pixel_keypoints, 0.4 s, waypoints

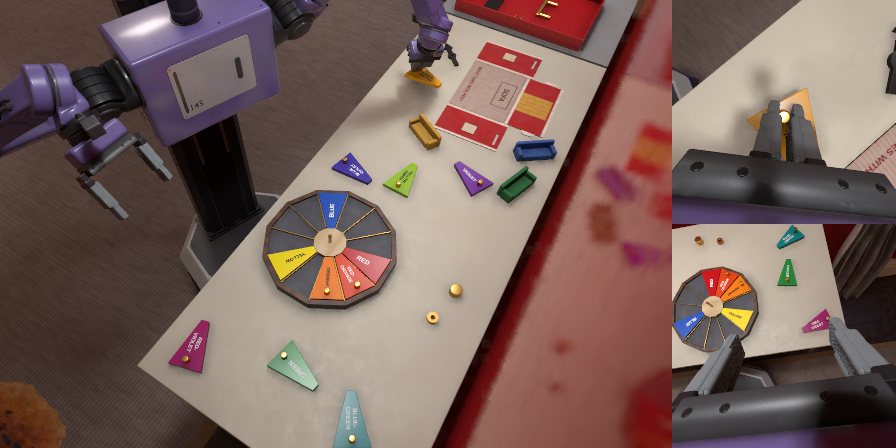R -337 -54 817, 52 73 44, -53 68 -51, 94. L 254 -496 1469, -7 14 99, 99 -14 9, 12. Base. Camera 1029, 0 -54 -84

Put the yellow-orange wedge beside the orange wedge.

R255370500329422500281486500 L594240427596273429589271434 B500500500
